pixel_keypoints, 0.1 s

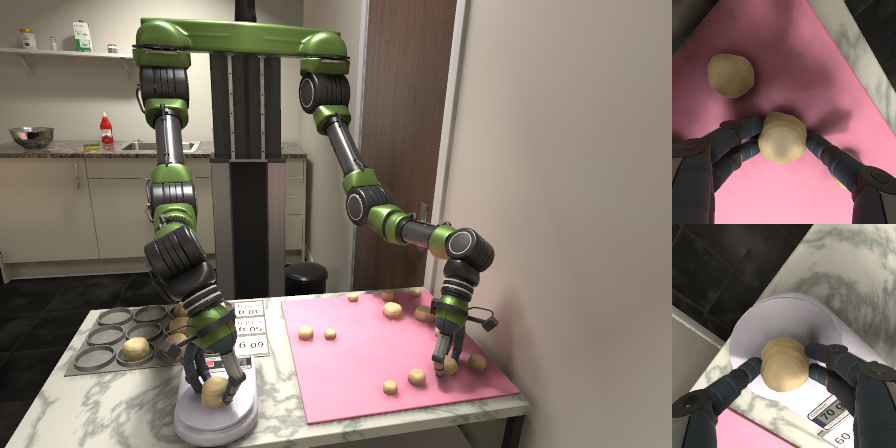R -203 274 706, -4 95 32, -85 -20 49, 40, tips 0 -28 146, 12 28 146, -12 29 147. L 224 283 865, -4 94 33, -54 26 -80, 41, tips 0 30 146, 12 -29 147, -12 -29 147. Base. Camera 563, 4 -95 -32

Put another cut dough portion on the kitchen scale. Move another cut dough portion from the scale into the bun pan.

R375649500391752501368733498t500503499i500498500m500498500 L614627500603714503612693497t500498500i500501500m500501500 B500500500
